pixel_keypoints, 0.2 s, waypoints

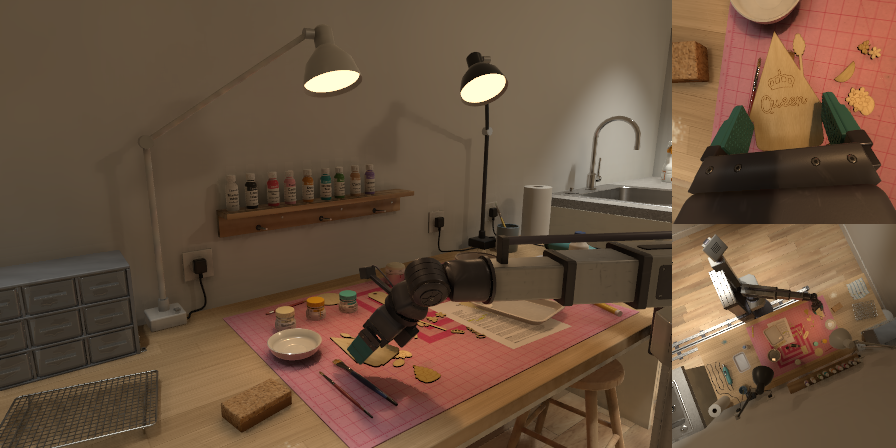R 68 229 848, -47 71 53, 60 -18 78, 84. Base. Camera 488, -2 -98 -21

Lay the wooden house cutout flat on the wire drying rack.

R569619499520691502547661496 B563499501
